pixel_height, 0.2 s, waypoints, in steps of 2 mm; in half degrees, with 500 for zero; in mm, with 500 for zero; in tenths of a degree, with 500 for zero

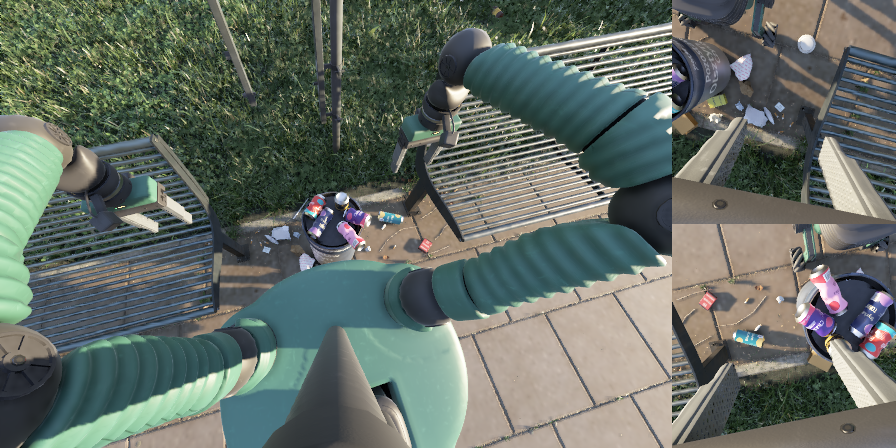R 200 494 365, 0 100 0, -96 0 -27, 84. L -394 492 196, -1 100 0, -96 -1 -28, 67. Base. Camera 1524, 0 93 36, 100 0 0

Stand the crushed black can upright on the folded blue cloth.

R410163512 L170222513500500500500 B500500500
